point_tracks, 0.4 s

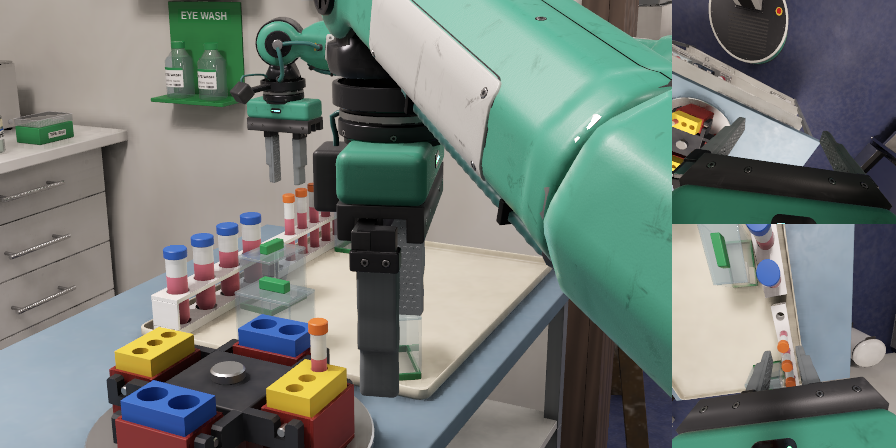R -77 -77 1468, 3 96 28, -88 -11 47, 34. L 36 65 562, 2 96 28, -20 28 -94, 110. Base. Camera 1354, -2 -96 -28
0: (282.8, 98.7, 1.435)
1: (301.0, 175.9, 1.456)
2: (271.8, 173.0, 1.481)
10: (393.6, 133.9, 0.528)
11: (377.2, 376.6, 0.500)
12: (407.5, 292.4, 0.623)
base: (0.000, 0.000, 0.000)

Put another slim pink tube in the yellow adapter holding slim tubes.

0: (283.0, 101.4, 1.435)
1: (301.1, 178.6, 1.456)
2: (271.9, 175.7, 1.481)
